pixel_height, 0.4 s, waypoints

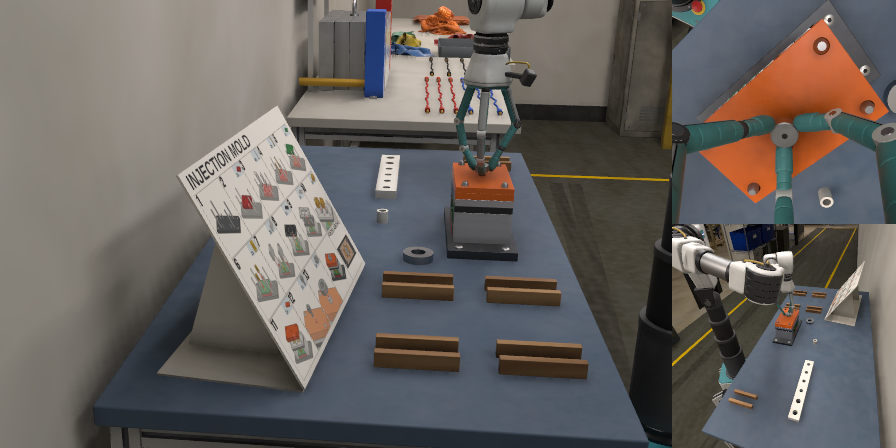R 268 396 1463, 0 100 2, -97 1 -25, 19, tips 0 -15 199, 14 8 199, -14 8 199. Base. Camera 532, 0 33 94, 100 -1 0

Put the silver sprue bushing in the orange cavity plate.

R481169128499500500485t500510497i487493495m513492495 B500500500
